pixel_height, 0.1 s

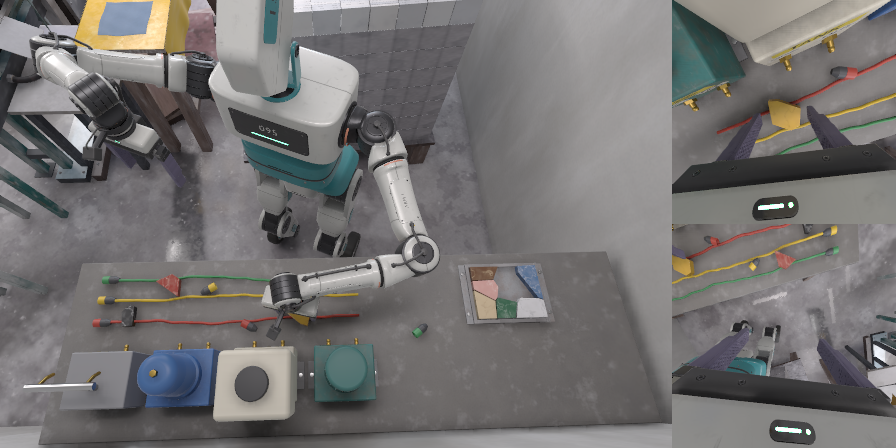R -421 795 480, 0 100 0, -93 0 37, 128. L -91 1051 192, 1 100 0, -98 1 21, 84. Camera 1120, 1 92 40, 100 -2 0

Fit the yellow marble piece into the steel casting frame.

R154170325 L295313056499500501500
